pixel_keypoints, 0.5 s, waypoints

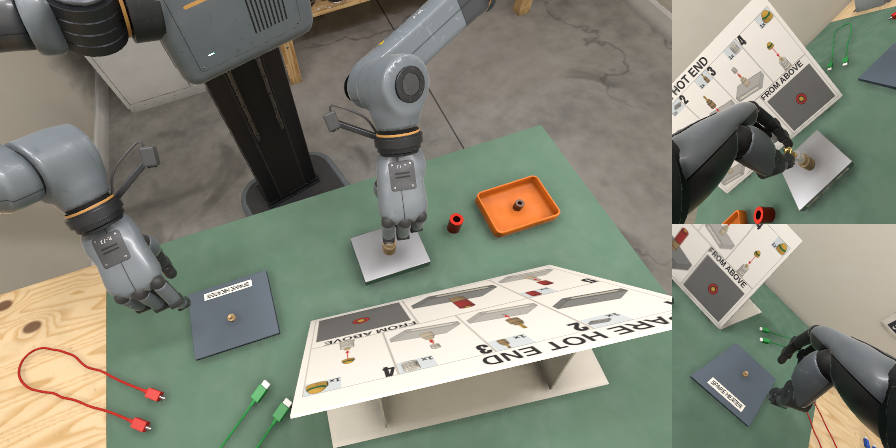R -240 94 560, 13 49 86, 42 76 -50, 24, tips 17 18 123, 26 74 125, 6 44 75, -13 41 67. L 90 8 607, 11 50 86, -9 -86 51, 1, tips 17 -34 123, 24 -58 125, 6 -45 65, -14 -43 58. Base. Camera 653, -11 -45 -88

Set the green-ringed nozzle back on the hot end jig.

R288542500334573502340615498t500500500i500500500m500500500r500500500 L556448520554505515556517519t503486496i499514495m500500499r500500499 B500500500
